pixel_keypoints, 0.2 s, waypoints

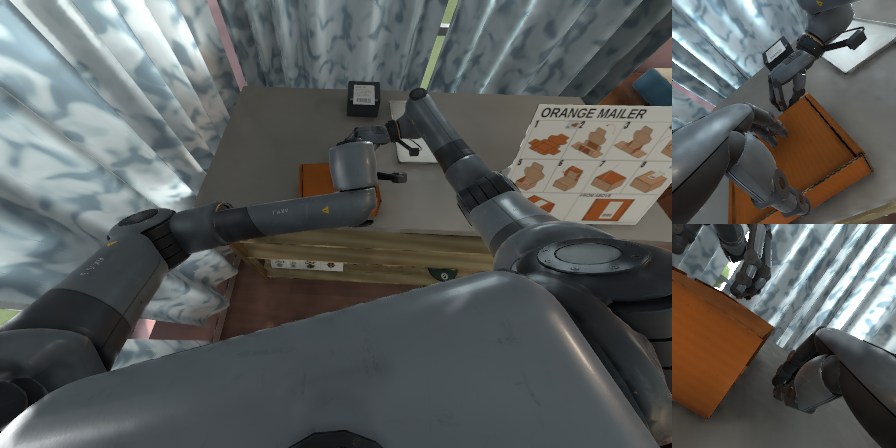R 46 -210 722, -58 50 64, -80 -20 -56, 0, tips 16 41 123, 24 52 125, 6 51 125, -13 51 121. L 35 -97 579, -1 47 88, 7 88 -47, 79, tips 17 2 124, 28 -95 125, 6 -92 125, -17 -95 121. Base. Head -14 62. Camera 1354, 0 -47 -88

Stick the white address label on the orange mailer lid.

R539359499t501502500i500497499m500500499r500501500 L517379449515462453511411463t500500500i500500500m500497500r500500500 B500500500
